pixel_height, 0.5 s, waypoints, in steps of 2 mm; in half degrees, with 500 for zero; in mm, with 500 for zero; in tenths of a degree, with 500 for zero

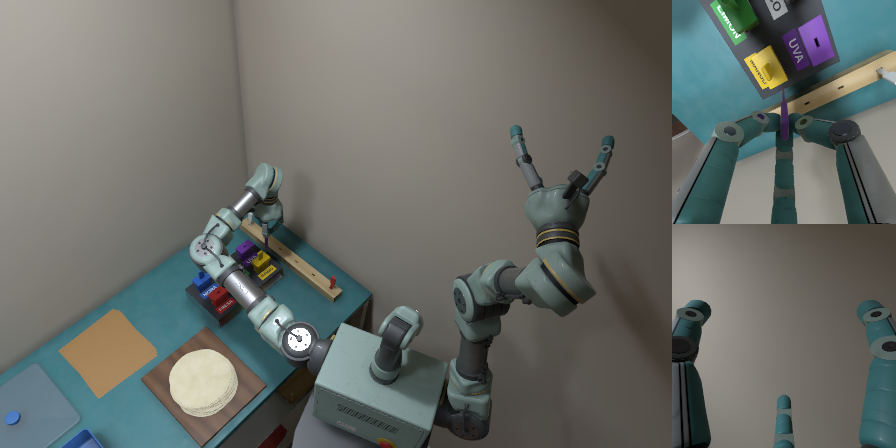R 400 551 638, 16 -18 97, 90 44 -6, 142, tips 0 -82 147, 71 41 147, -71 41 147. L -133 1315 1068, -2 100 -3, -77 0 64, 3, tips 0 11 145, 8 -5 146, -7 -3 145. Base. Camera 1533, 5 76 64, 100 -7 0

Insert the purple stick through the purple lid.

R552153491i500500500m500500500 L243226103500444504497t500488494i487511491m512506492 B500500500
